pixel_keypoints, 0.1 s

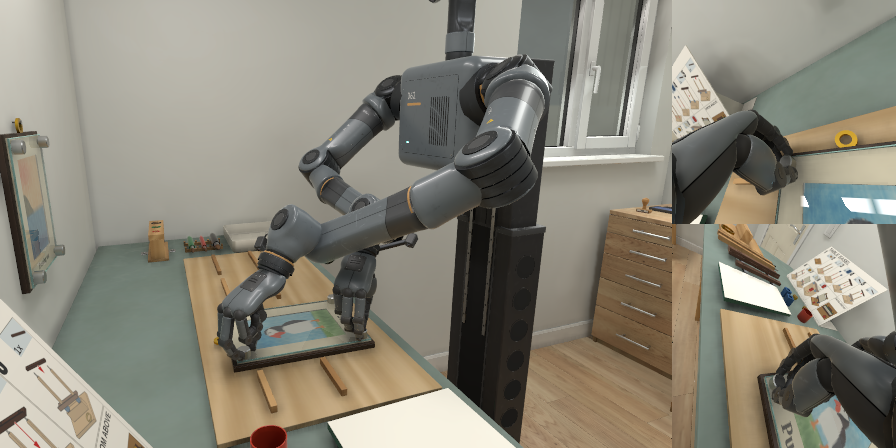R 43 193 830, -1 98 20, -38 19 -91, 10, tips 18 34 123, 25 68 126, 6 51 121, -14 43 56. L -160 211 756, -1 98 20, 67 -14 73, 15, tips 18 -29 123, 25 -62 125, 6 -60 125, -14 -43 56. Base. Camera 425, 0 -97 -23

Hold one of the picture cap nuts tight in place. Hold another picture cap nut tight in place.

R523559500524644503520655496t500500500i500501499m500501499r500499500 L405582500416675503397688496t500501500i500498500m500498500r500500500 B500500500
